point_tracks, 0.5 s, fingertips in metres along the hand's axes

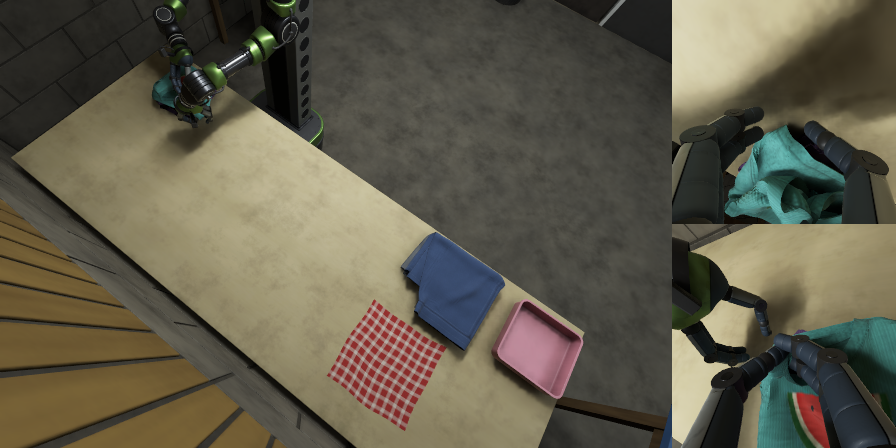R -578 -500 1218, -15 93 32, -90 -26 34, 0, tips 0 -4 145, 12 -1 146, -12 3 148. L -527 -401 1251, -10 11 99, -97 22 -12, 42, tips 0 30 146, 12 -29 147, -12 -29 146. Base. Camera 1113, 8 -35 -93
0: (180.3, 54.0, 1.179)
1: (182.5, 89.7, 1.214)
2: (178.5, 89.1, 1.221)
3 thumb: (0.000, -0.004, 0.145)
4 index: (0.012, -0.001, 0.146)
5 middle: (-0.012, 0.003, 0.148)
10: (187.0, 103.8, 1.132)
11: (189.7, 119.9, 1.247)
12: (206.1, 117.1, 1.255)
13 thumb: (0.000, 0.030, 0.146)
14 index: (0.012, -0.029, 0.147)
15 middle: (-0.012, -0.029, 0.146)
base: (0.000, 0.000, 0.000)

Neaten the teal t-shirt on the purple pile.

3 thumb: (0.000, 0.019, 0.130)
4 index: (0.012, -0.018, 0.136)
5 middle: (-0.012, -0.019, 0.135)
10: (188.6, 103.6, 1.154)
11: (190.9, 119.5, 1.269)
12: (207.1, 116.7, 1.277)
